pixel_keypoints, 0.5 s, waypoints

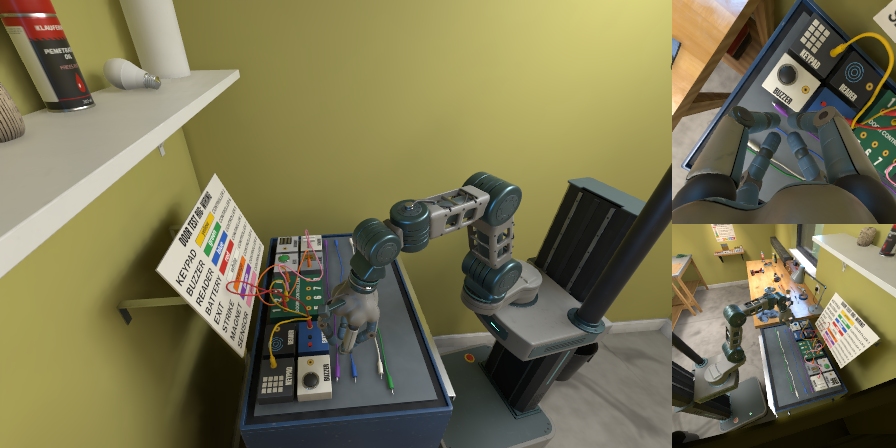R 14 259 680, -23 87 44, 3 -45 89, 20, tips 0 -20 158, 20 0 157, 0 19 158, -19 0 157. Base. Camera 1676, -1 -83 -55

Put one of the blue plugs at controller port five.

R530637514523696542530681521t500500499i500500500m500501500r500500500 B500500500
